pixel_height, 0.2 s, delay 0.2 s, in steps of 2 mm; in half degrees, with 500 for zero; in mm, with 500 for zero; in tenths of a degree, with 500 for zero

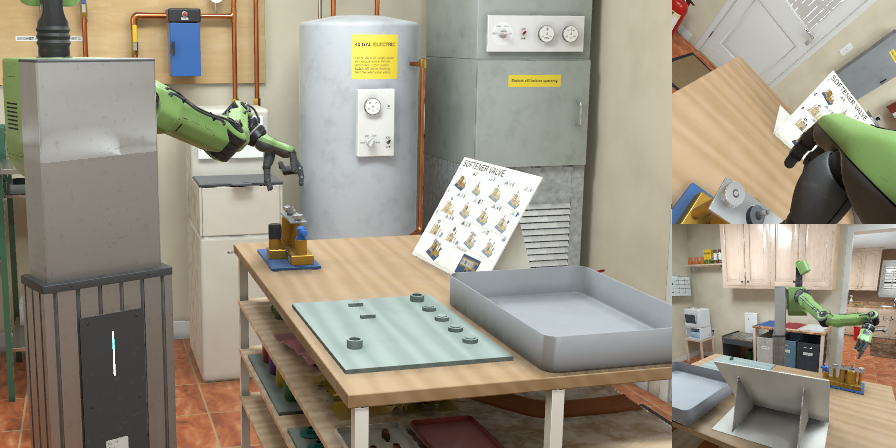R -135 383 2656, 16 96 -23, 98 -12 18, 47, tips 15 4 124, 15 89 125, 7 43 74, -10 40 66. Base. Camera 1401, 0 18 98, 100 0 0

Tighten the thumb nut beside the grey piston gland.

R283177516514530504501t500500500i500500500m500500500r500500500 B500500500
